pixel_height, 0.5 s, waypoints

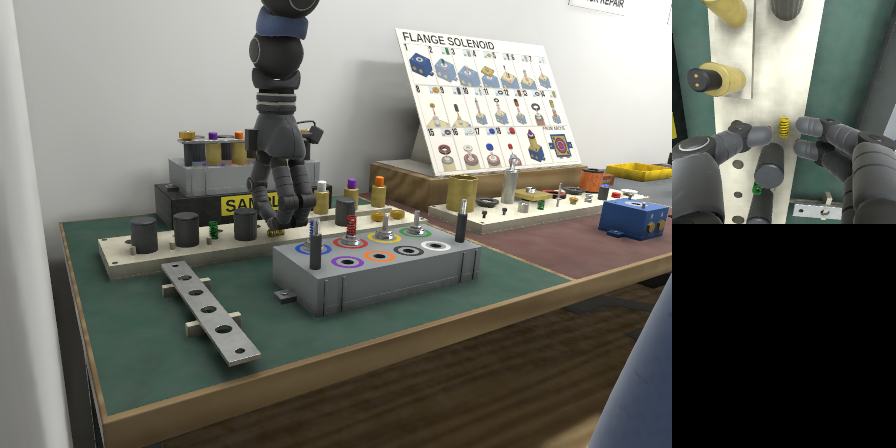R -89 225 750, 0 100 0, 57 0 -82, 24, tips 0 -24 159, 15 22 160, -15 22 160. Base. Camera 268, 1 28 96, 100 -4 0

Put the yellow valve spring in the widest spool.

R274233025500500500499t500500500i500500500m500500501 B500500500
